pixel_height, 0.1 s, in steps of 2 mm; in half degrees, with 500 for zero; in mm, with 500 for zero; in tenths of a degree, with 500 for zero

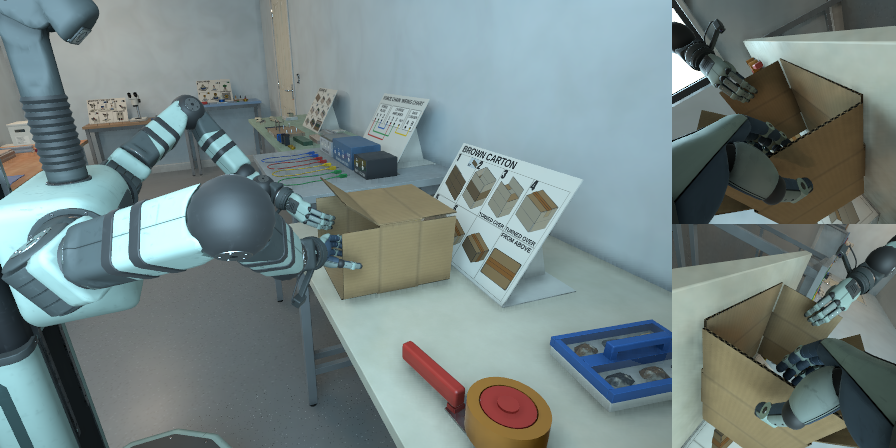R 18 402 776, 86 42 28, -29 -3 96, 40, tips 13 13 105, 18 65 105, 3 66 105, -10 66 102. L -44 403 1006, 87 42 24, -25 -2 97, 39, tips 13 -13 105, 18 -64 105, 3 -66 105, -10 -66 103. Base. Camera 1282, -2 38 93, 100 5 0

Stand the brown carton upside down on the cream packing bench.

R351258440500500500499t500500500i500500500m500500500r499500500 L326221440500500500502t500501500i500498500m500500500r500500500 B500500500
